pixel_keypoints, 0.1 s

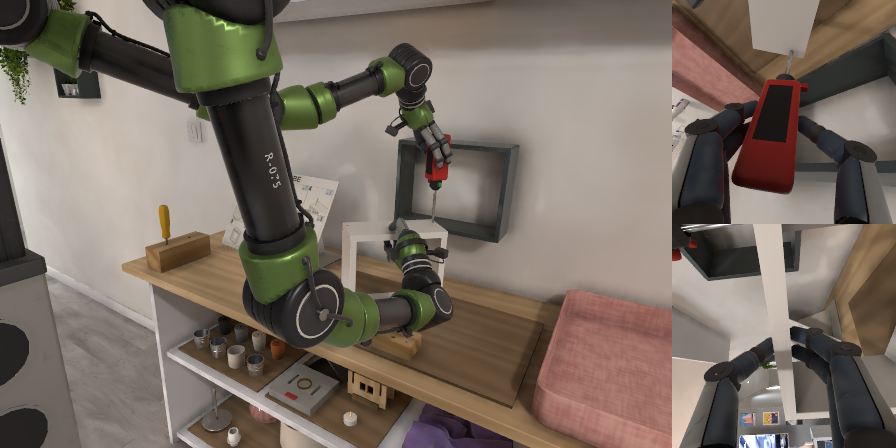R 132 25 977, -18 -30 94, -2 95 30, 11, tips 0 -15 145, 12 13 147, -12 13 147. L 241 -157 1005, 46 84 29, -21 -21 95, 35, tips 0 20 142, 12 -33 148, -12 -31 147. Base. Camera 1314, 1 -95 -30

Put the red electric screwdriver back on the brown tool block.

R573542501555503499555525502t500497499i500502499m500502499 L579320494596389487603390500t500471487i500535487m500534487 B500500500
